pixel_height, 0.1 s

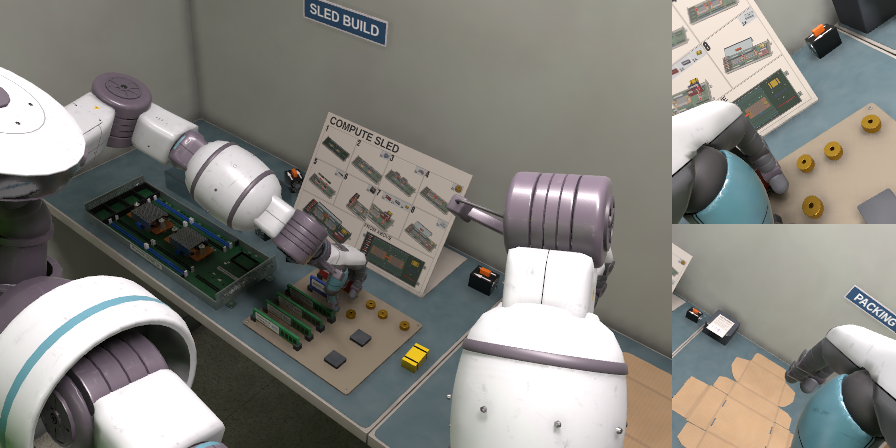R 267 602 614, 0 100 0, 67 0 75, 119, tips 21 -14 152, 30 130 154, 6 130 155. L 45 1086 1166, 0 100 0, -66 0 -75, 19, tips 21 -31 153, 23 -85 154, 8 -54 93. Base. Camera 1133, 1 60 80, 100 -2 0

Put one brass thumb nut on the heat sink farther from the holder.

R550319532t500500500i500500500 L348302038501500499501t500500500i500500500m500500501 B500500500
